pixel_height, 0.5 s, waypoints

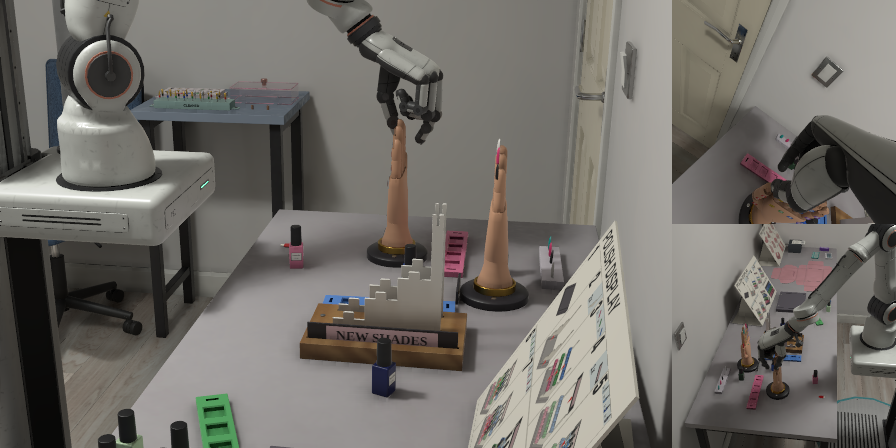R 133 408 1659, 1 100 0, 98 -1 -17, 4, tips 21 48 176, 22 85 178, 9 62 105, -14 57 94, -30 56 85. Base. Camera 627, 0 33 94, 100 1 0

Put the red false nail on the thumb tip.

R408144197501500500499t500499500i500500500m500500500r500500500l500500500 B500500500
